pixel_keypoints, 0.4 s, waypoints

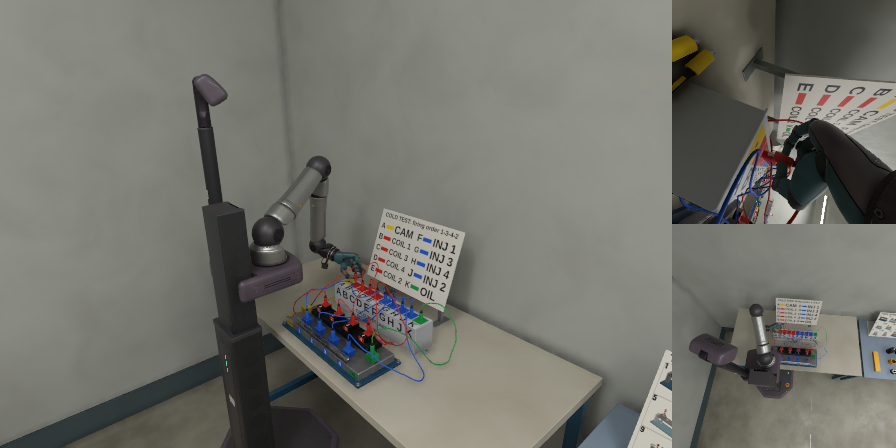R 86 222 1704, 28 65 -71, 96 -13 26, 2, tips 19 34 106, 20 57 108, 7 45 63, -10 43 56, -22 42 51. Base. Camera 903, -4 -95 -32

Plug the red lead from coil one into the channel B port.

R510551501517582502520581500t500508496i500491496m500500500r500500500l501499501 B500500500
